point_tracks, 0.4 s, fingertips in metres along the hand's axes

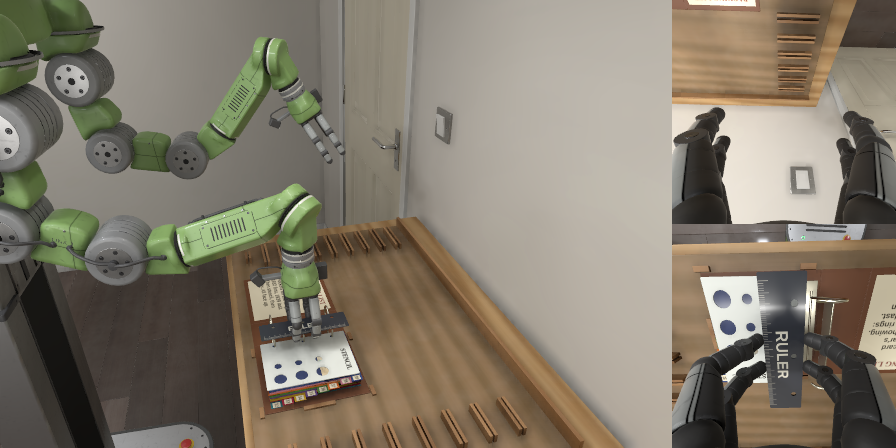R -66 199 964, 2 89 46, -25 -44 86, 42, tips 19 -29 146, 18 29 146, -18 29 147, -18 -29 147. L -22 -199 1218, 50 70 51, -25 -45 86, 126, tips 18 75 146, 18 -74 146, -18 -74 147, -18 74 147. Base. Camera 719, -1 -89 -46
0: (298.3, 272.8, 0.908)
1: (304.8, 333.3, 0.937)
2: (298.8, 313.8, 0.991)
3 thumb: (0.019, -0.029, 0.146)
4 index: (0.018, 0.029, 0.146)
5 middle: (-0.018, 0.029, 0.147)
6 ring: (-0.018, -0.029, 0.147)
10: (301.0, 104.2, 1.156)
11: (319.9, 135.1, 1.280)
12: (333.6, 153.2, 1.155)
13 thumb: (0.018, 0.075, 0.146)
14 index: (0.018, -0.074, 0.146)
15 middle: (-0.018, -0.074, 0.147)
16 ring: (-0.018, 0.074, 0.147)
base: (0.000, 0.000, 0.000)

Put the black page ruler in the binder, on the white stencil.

0: (298.8, 282.2, 0.914)
1: (304.6, 339.7, 0.949)
2: (299.9, 324.6, 0.990)
3 thumb: (0.019, -0.026, 0.147)
4 index: (0.018, 0.026, 0.146)
5 middle: (-0.018, 0.027, 0.146)
6 ring: (-0.018, -0.026, 0.146)
10: (300.9, 104.1, 1.156)
11: (319.8, 135.1, 1.281)
12: (333.4, 153.1, 1.155)
14 index: (0.018, -0.075, 0.146)
15 middle: (-0.018, -0.073, 0.147)
